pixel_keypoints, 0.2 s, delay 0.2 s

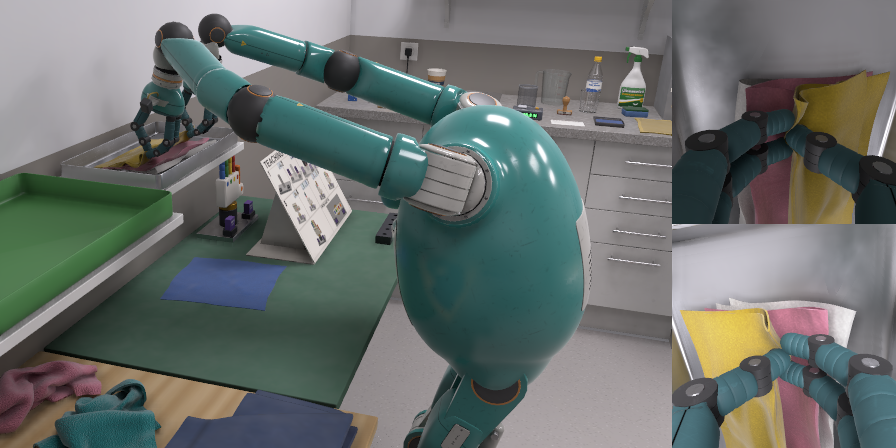R -330 -215 1635, -30 86 42, 91 39 -15, 0, tips 0 -4 141, 12 6 144, -12 3 145. L -378 -151 1472, -29 86 42, -91 -38 15, 0, tips 0 10 142, 12 -1 144, -12 0 144. Base. Camera 776, 3 -93 -36

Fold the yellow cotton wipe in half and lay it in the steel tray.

R370289500355359500362364500t500497501i500502500m500503499 L330312500315390500323394500t500498501i500495501m500494501 B500500500
